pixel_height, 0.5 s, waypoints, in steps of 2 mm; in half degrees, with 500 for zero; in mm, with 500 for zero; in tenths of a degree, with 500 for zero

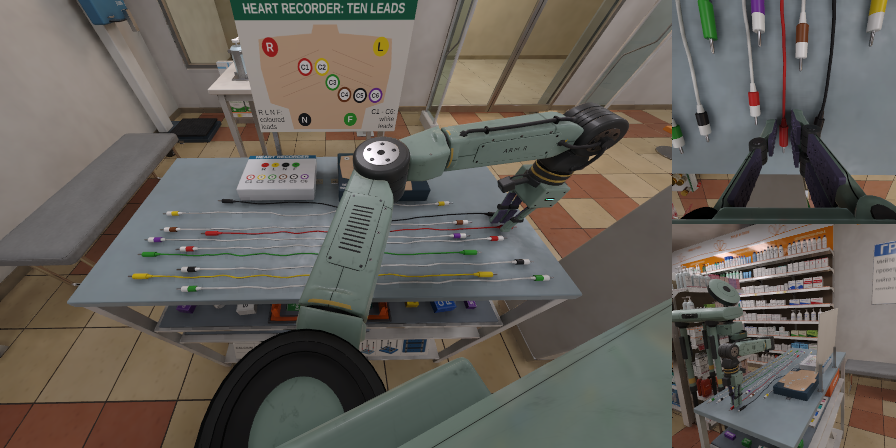R 433 437 375, 0 100 1, -3 -1 100, 17. Base. Camera 1344, 0 76 64, 100 0 0

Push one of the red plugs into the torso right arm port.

R501224447500499499500 B500500500
